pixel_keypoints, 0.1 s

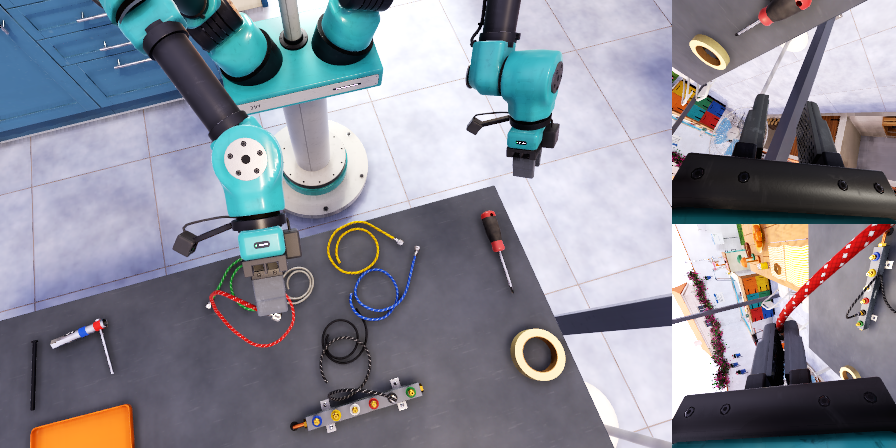R -86 105 513, 13 98 12, -18 -10 98, 6. L 388 -119 782, 27 71 65, 56 -67 49, 30. Camera 1769, -2 -32 -95

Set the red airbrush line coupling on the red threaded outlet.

R456487530477618533472613518 L692333500
